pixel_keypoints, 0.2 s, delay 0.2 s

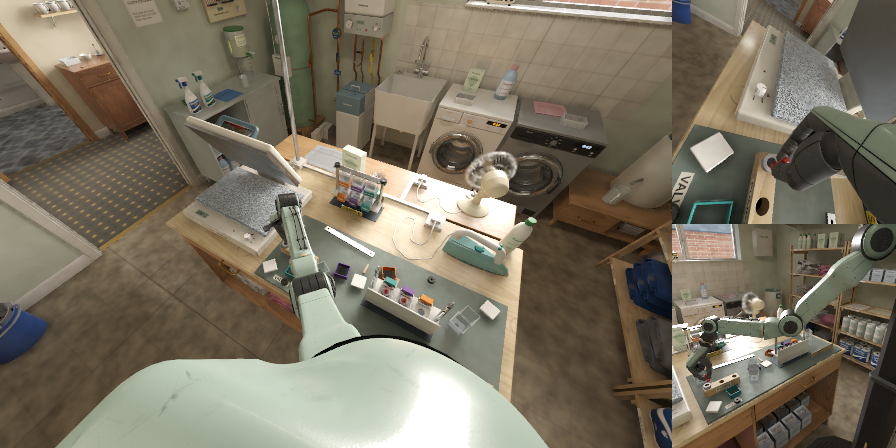R -221 56 1018, 14 75 65, -60 -46 65, 0, tips 22 44 148, 23 67 150, 8 54 76, -13 52 68. Base. Camera 944, 0 -63 -78

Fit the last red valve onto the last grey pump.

R439488512449522508446516516t503514496i502485495m500500500r500500500 B500500500
